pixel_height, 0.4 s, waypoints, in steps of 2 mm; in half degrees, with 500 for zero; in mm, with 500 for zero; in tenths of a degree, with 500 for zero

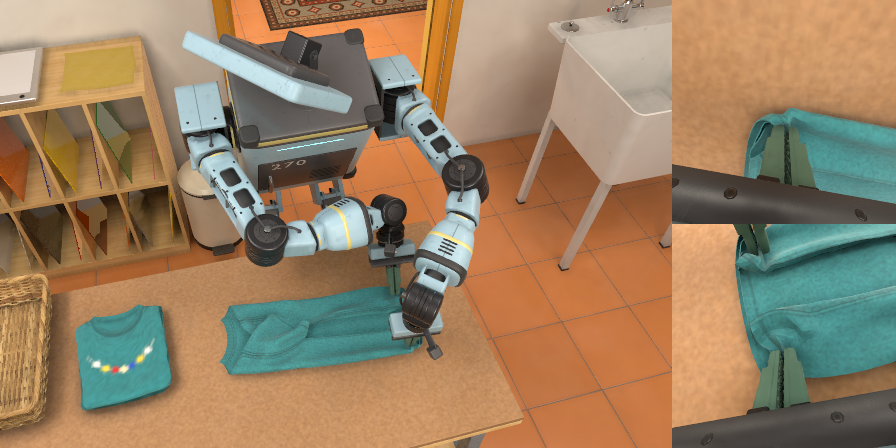R 147 1229 876, 10 84 -53, -99 2 -16, 3. L 175 1231 731, -2 98 17, -99 1 -15, 3. Base. Camera 2048, 0 75 67, 100 0 0

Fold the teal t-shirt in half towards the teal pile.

R392283420501499500497 L408334419501500501497 B500500500
